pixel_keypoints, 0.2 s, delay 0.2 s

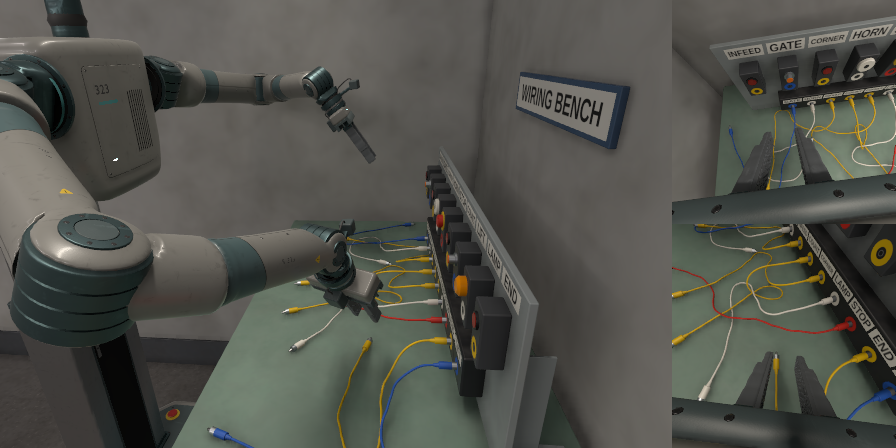R 62 181 841, 34 55 76, 84 19 -51, 34. L 103 -201 1217, 60 76 25, -11 38 -92, 34. Base. Camera 607, -3 -92 -38

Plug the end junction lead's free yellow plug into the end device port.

R516619548518646544540655553 L510349500533401500534395500 B500500500
